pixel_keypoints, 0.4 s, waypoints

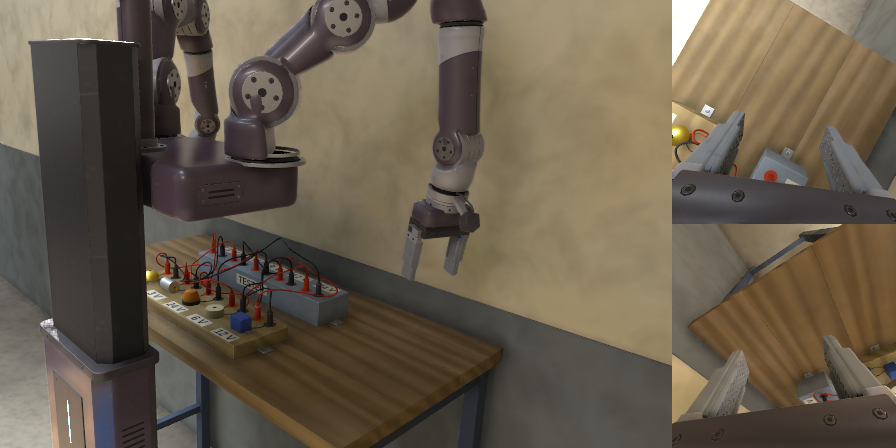R 166 78 993, -13 90 41, -90 7 -44, 79. L -421 -78 1545, -39 84 37, 42 -20 89, 80. Base. Camera 1348, 5 -97 -25

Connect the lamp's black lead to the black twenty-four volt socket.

done
